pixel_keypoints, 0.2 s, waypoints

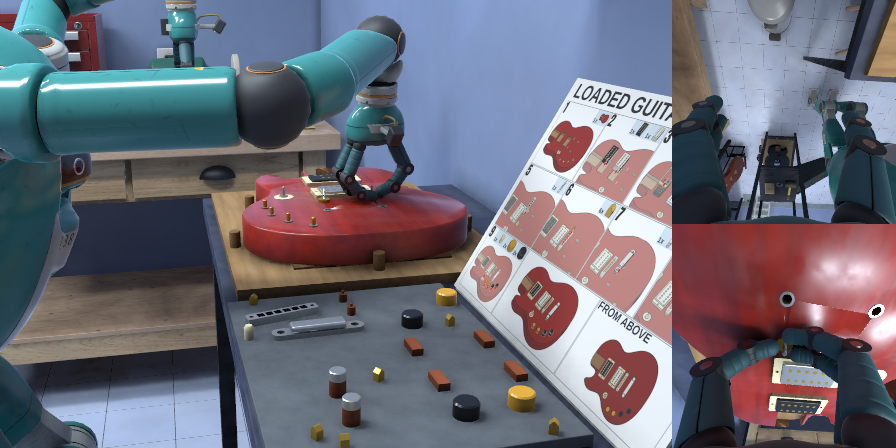R 56 -40 1179, -2 93 37, -92 13 -37, 6, tips 0 -14 130, 12 6 131, -12 13 132. L -296 -271 1535, 1 96 29, 22 28 -93, 126, tips 0 75 145, 12 -74 147, -12 -74 147. Base. Camera 1209, 0 -96 -29

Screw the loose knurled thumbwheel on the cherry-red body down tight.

R538345501545458502526461500t500497500i500503500m500503500 L347202500 B500500500
